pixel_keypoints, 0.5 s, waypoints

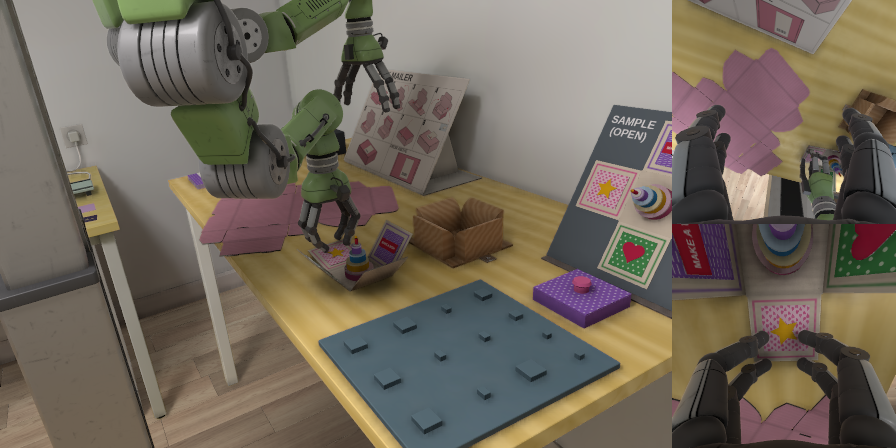R -9 31 1060, 10 91 39, -88 27 -40, 32, tips 19 -24 147, 18 24 147, -18 23 147, -18 -23 147. L 68 -279 1211, 10 91 39, 72 21 -66, 126, tips 18 74 147, 18 -74 147, -18 -74 147, -18 74 147. Base. Camera 476, -10 -91 -39

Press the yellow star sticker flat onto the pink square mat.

R488438500502518497487525504t500511500i500491500m500491500r500509500 L524238500 B500500500
